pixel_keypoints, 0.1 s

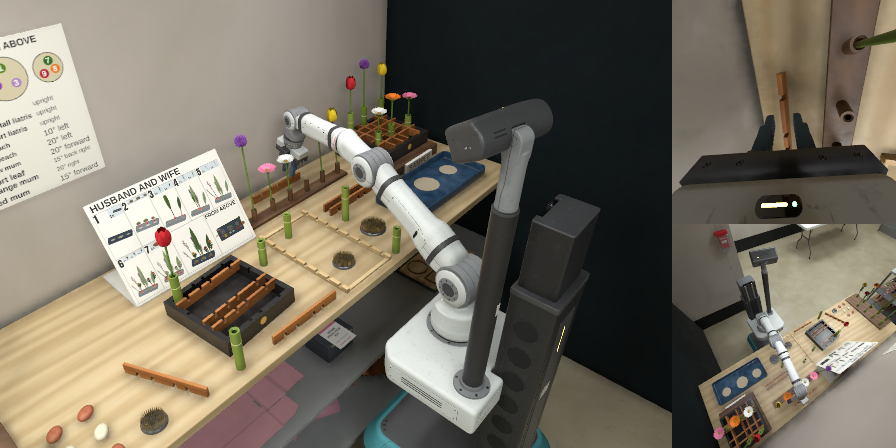R -167 -190 1923, -18 68 71, 72 58 -38, 26. Base. Camera 1034, -2 -81 -58

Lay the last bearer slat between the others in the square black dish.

R455388510447421509456432509 B500500500
